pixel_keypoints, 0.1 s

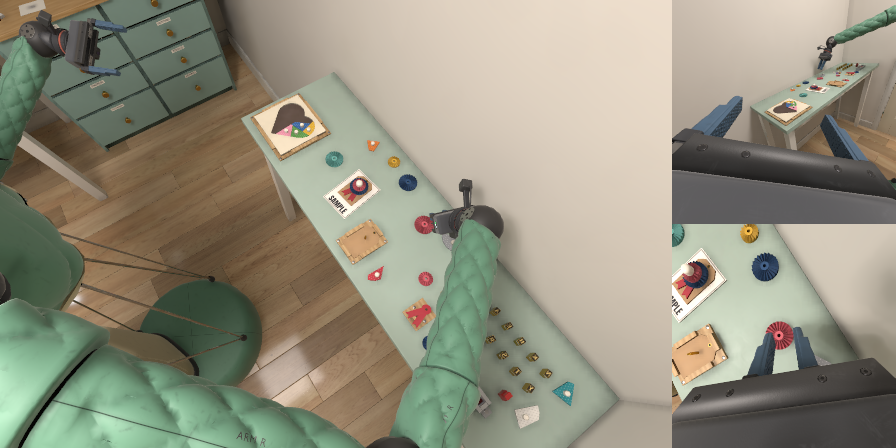R 282 -23 923, -12 -13 98, 97 -22 9, 27. L -596 -473 922, 99 14 1, -14 99 -1, 110. Base. Camera 936, -1 -38 -92

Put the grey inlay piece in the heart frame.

R635517494607506496624503493 L239231500279275500286205500 B500500500
